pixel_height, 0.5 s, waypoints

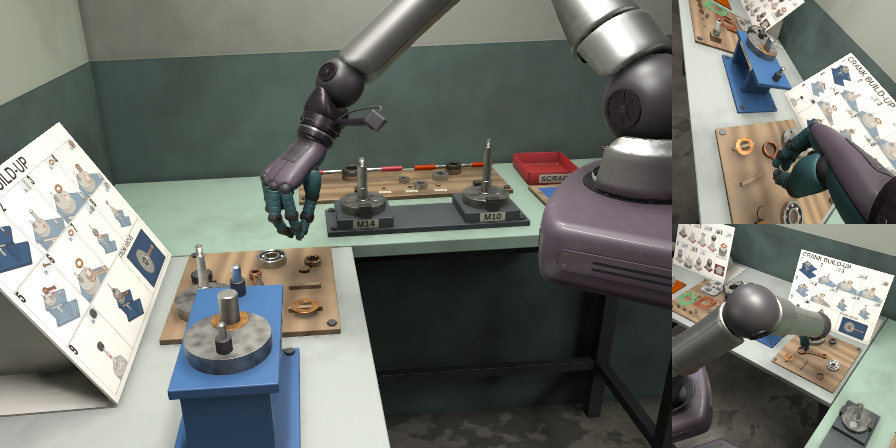R -74 386 882, -2 100 0, -71 -1 -70, 1, tips 15 36 124, 24 51 125, 6 54 125, -10 40 66, -21 39 60. Base. Camera 491, -1 40 92, 100 4 0

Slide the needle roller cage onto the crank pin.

R299221112500522500532t500487500i500520500m500516500r500500500l500500500 B500500500
